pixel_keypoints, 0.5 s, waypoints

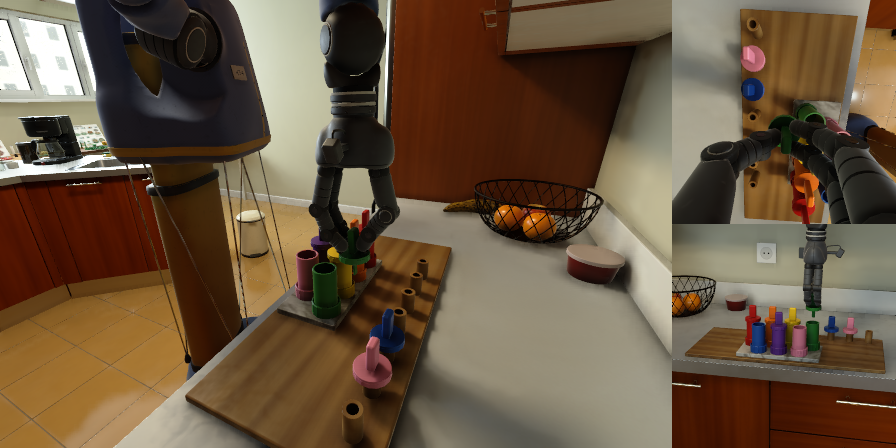R 29 21 475, 3 93 36, -90 -13 42, 7, tips 0 -14 177, 15 16 178, -15 15 178. Base. Camera 365, -2 -93 -37

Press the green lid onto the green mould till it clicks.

R484403544492518543482515536t500506498i500497499m500495498 B500500500
